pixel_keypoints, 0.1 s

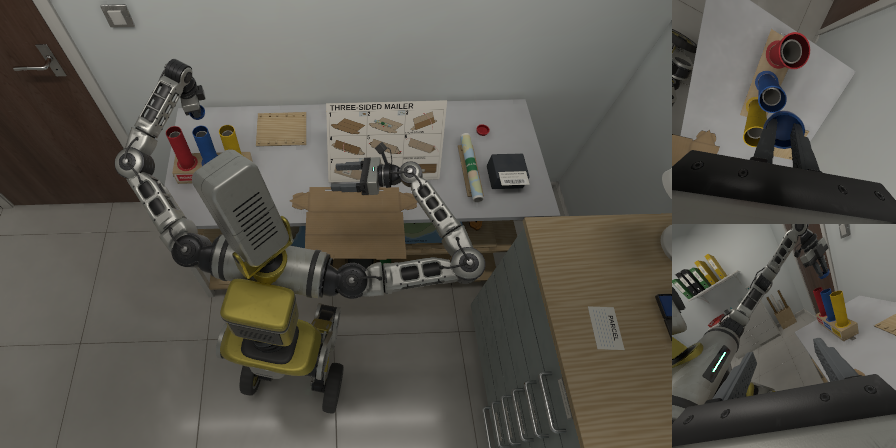R 5 -134 1379, -97 1 24, 15 -72 68, 80. L -452 -366 1563, -3 31 95, -24 -93 29, 20. Base. Camera 1508, 0 -49 -87

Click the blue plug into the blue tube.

R542427501498446500503412500 L350313516359333515361353514 B500500500
